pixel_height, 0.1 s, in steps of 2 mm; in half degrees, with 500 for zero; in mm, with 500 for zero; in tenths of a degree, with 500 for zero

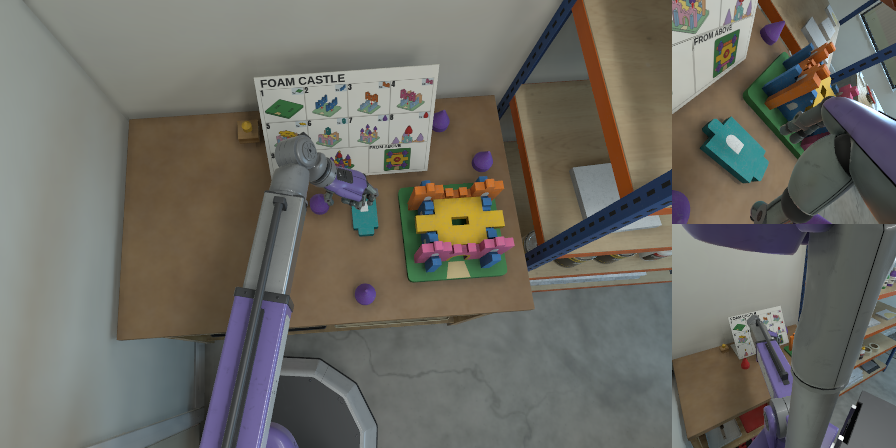R 29 1059 369, 2 97 -25, 100 0 8, 78, tips 15 1 122, 24 94 122, 6 94 123, -8 31 78, -18 32 70. Base. Camera 2004, 0 96 28, 100 0 0

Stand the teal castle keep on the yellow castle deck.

R361194459497500499499t500500500i500500500m500499500r500500499l500500500 B500500500
